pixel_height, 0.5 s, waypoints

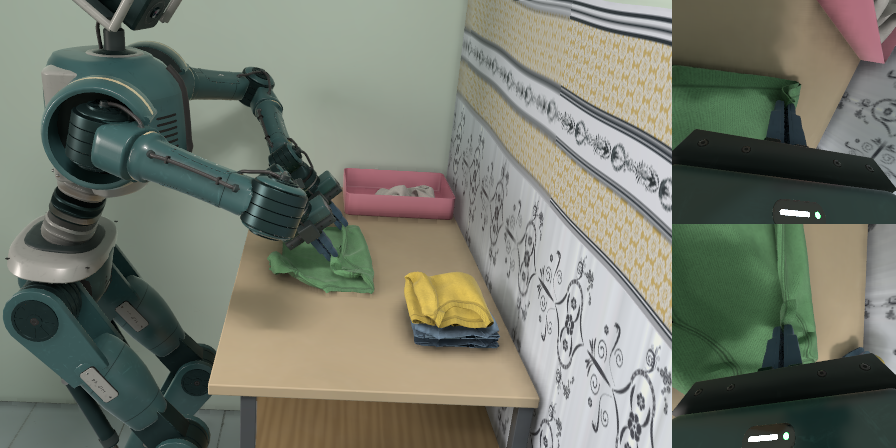R 24 602 1363, 56 78 27, 80 -60 8, 3. L 49 615 1571, 65 74 17, 74 -66 8, 3. Base. Camera 646, 2 37 93, 100 -6 0

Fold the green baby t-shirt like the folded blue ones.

R329252044499500499507 L340221033500500499510
